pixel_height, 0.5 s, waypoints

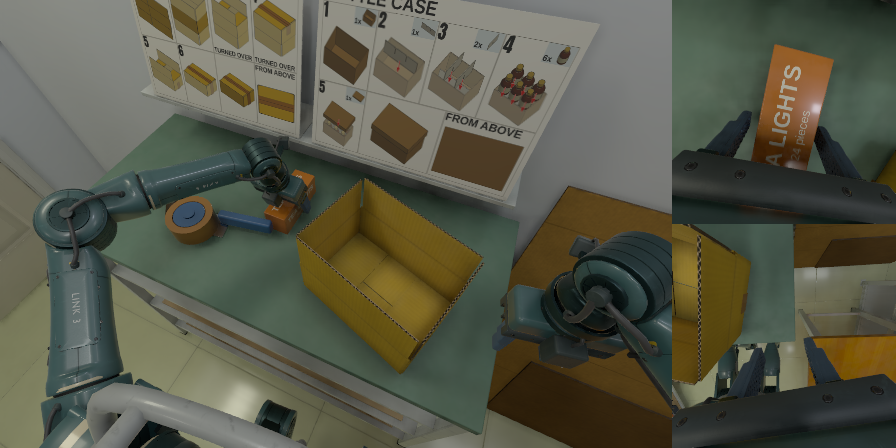R 246 475 128, 0 100 -1, 97 0 -25, 50. L -119 646 520, 12 95 27, 90 0 -43, 80. Base. Camera 679, -1 82 57, 100 1 0

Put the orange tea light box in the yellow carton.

R522345205 L290201033500500501468 B500500500
